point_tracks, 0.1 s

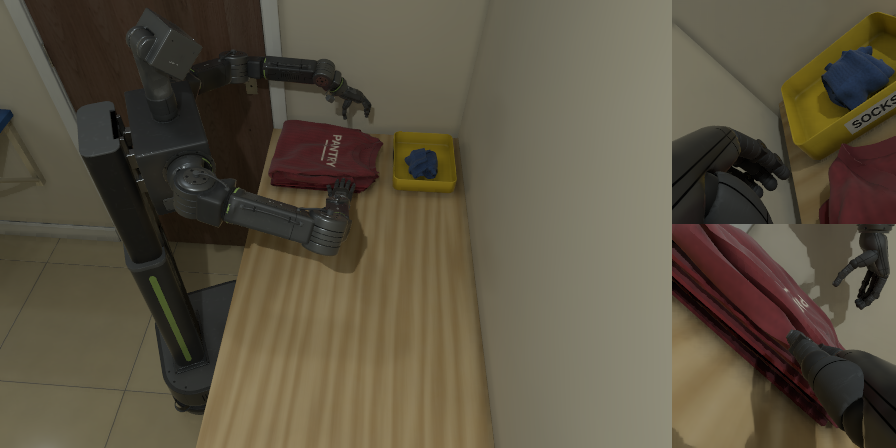R 7 -60 1694, 3 40 92, 11 -91 39, 25, tips 47 87 62, 22 121 81, 4 129 85, -15 122 82, -33 104 70. L 69 -378 1810, 6 64 76, -99 14 -4, 61, tips 13 -2 104, 18 -76 106, 3 -76 105, -11 -77 103, -23 -78 91. Base. Camera 1265, 1 -65 -76
0: (336.1, 187.7, 1.584)
1: (336.3, 210.9, 1.685)
2: (337.9, 198.5, 1.703)
3: (0.047, 0.087, 0.062)
4: (0.022, 0.121, 0.081)
5: (0.004, 0.129, 0.085)
6: (-0.015, 0.122, 0.082)
7: (-0.033, 0.104, 0.070)
10: (353.7, 85.2, 1.719)
11: (343.4, 115.9, 1.809)
12: (366.5, 112.8, 1.812)
13: (0.013, -0.002, 0.104)
14: (0.018, -0.076, 0.106)
15: (0.003, -0.076, 0.105)
16: (-0.011, -0.077, 0.103)
17: (-0.023, -0.078, 0.091)
base: (0.000, 0.000, 0.000)

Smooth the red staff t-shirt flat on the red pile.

0: (335.7, 191.9, 1.571)
1: (336.0, 215.1, 1.672)
2: (337.5, 202.6, 1.689)
5: (0.003, 0.129, 0.086)
7: (-0.034, 0.104, 0.070)
10: (353.7, 85.3, 1.718)
11: (343.4, 116.0, 1.808)
12: (366.5, 112.8, 1.811)
13: (0.013, -0.003, 0.104)
16: (-0.011, -0.076, 0.103)
